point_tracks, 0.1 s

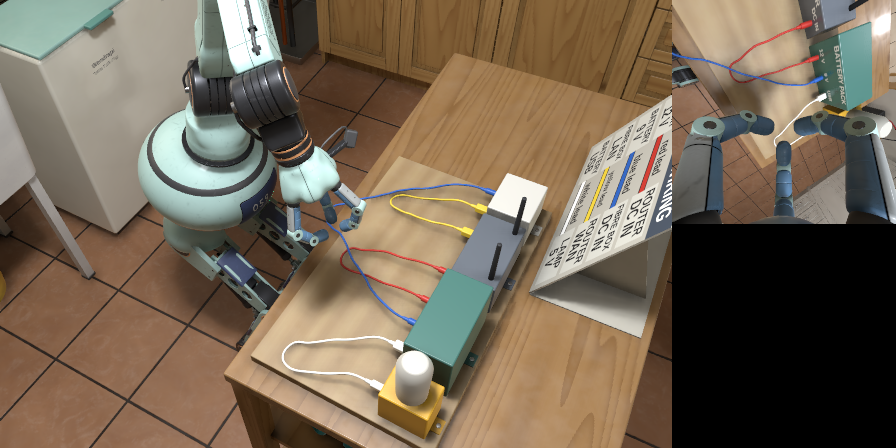R -1 9 1007, 37 72 59, 13 59 -79, 25, tips 0 -20 133, 18 10 132, -18 10 133. Base. Camera 1825, -3 -65 -76
0: (303.5, 169.6, 0.936)
1: (332.2, 220.3, 1.025)
2: (336.0, 237.5, 0.989)
3: (0.000, -0.020, 0.133)
4: (0.018, 0.010, 0.132)
5: (-0.018, 0.010, 0.133)
base: (0.000, 0.000, 0.000)

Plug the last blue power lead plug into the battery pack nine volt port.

done
